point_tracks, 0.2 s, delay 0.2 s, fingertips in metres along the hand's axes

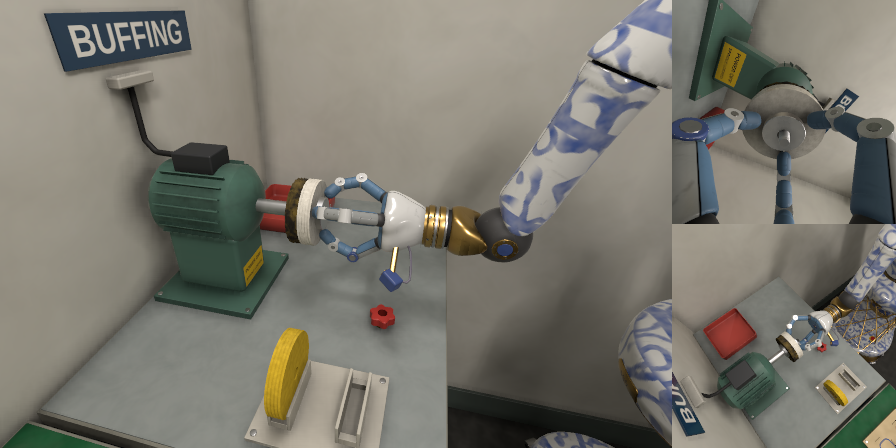R -20 -16 553, -97 -12 22, -1 -86 -51, 57, tips 0 -36 138, 32 18 137, -32 18 138. Base. Camera 427, 0 -86 -51
0: (402.7, 222.0, 0.527)
1: (322.4, 234.0, 0.572)
2: (321.1, 188.9, 0.533)
3 thumb: (0.000, -0.036, 0.138)
4 index: (0.032, 0.018, 0.137)
5 middle: (-0.032, 0.018, 0.138)
base: (0.000, 0.000, 0.000)

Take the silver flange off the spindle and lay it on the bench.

0: (398.8, 221.5, 0.528)
1: (318.9, 230.8, 0.571)
2: (317.6, 191.2, 0.536)
3 thumb: (0.000, -0.030, 0.132)
4 index: (0.027, 0.015, 0.132)
5 middle: (-0.027, 0.015, 0.132)
